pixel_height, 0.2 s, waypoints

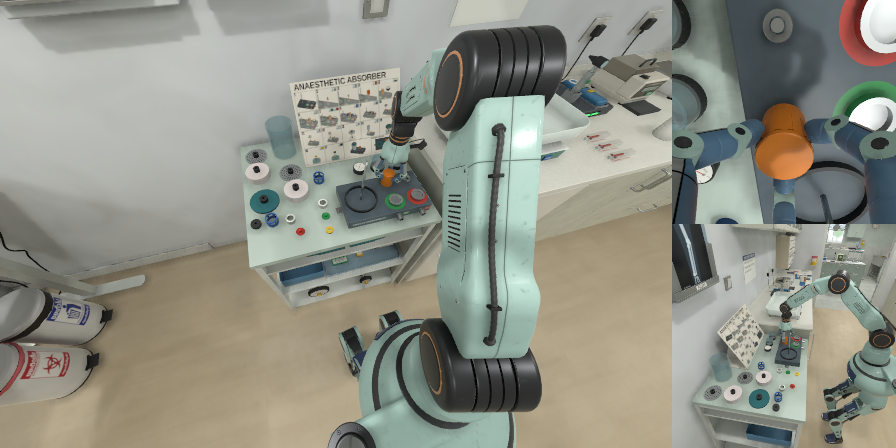R 188 594 565, 0 100 -1, -31 -1 -95, 34, tips 0 -25 145, 22 13 145, -22 13 145. Base. Head -20 59. Camera 681, 0 86 52, 100 0 0

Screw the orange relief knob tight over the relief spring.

R387174085500534500486t500528485i466480476m534480475
